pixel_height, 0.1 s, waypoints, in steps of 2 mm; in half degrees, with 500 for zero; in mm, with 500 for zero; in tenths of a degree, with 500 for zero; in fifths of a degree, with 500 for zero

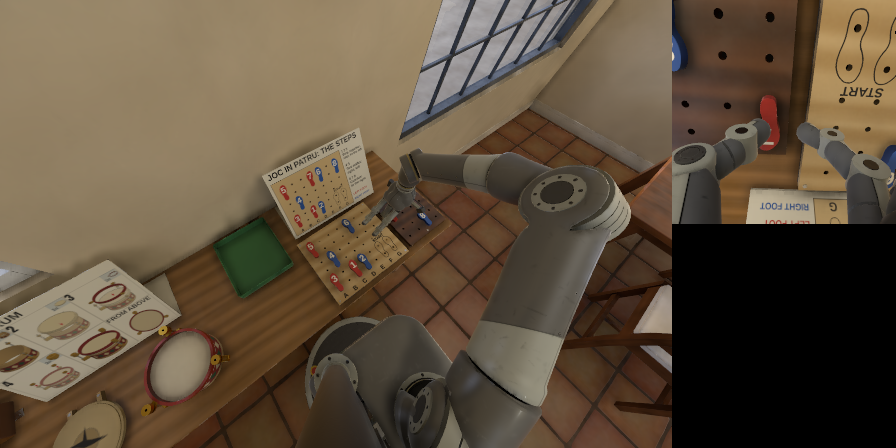R 230 810 471, -2 100 -1, -80 -3 -60, 26, tips 0 -26 176, 30 124 157, 0 23 178, -30 124 157. Base. Head 56 62. Camera 1687, 0 89 46, 100 0 0

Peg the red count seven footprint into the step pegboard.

R395212434500500499501t500500500i500500500m500500501r500500500 B501500500 E499500
